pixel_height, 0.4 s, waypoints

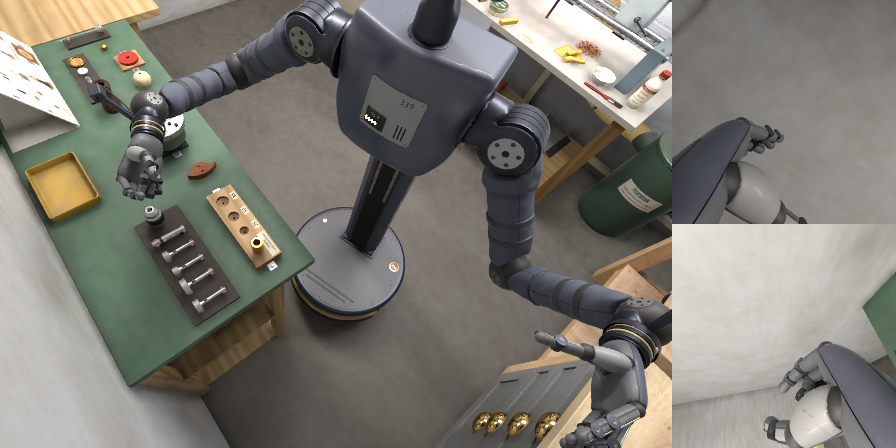R -274 578 359, 58 -41 -71, -48 53 -70, 18, tips 15 23 125, 15 67 126, 6 44 74, -10 40 66, -21 39 60. L 334 450 30, -100 -4 4, 3 23 97, 96, tips 15 12 123, 21 -106 124, 4 -106 125, -13 -107 122, -28 -104 102. Base. Camera 962, 10 88 46, 99 -12 0

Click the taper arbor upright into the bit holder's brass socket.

R138200362514496467489t500505500i499499500m500500501r500500499l500500500 L561383512 B500500500
